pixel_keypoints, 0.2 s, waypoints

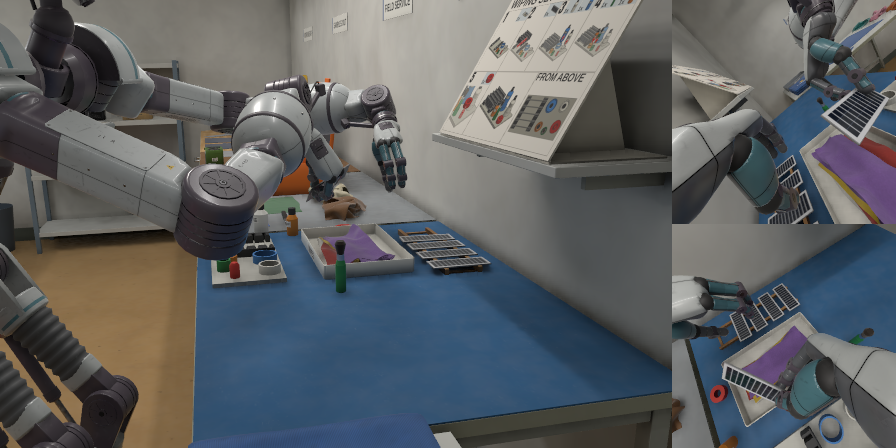R -42 -90 1469, -15 50 85, 67 69 -28, 0, tips 22 47 153, 31 65 155, 6 66 154. L 139 -102 1531, 15 99 -3, -9 5 99, 63, tips 21 -16 153, 30 -100 154, 6 -100 154. Base. Camera 455, -2 -97 -25

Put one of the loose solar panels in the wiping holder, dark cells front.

R484393506472438501478446502t503517494i499489496m500495498 L553370502556443505562439505t500499500i500500500m500500500 B500500500
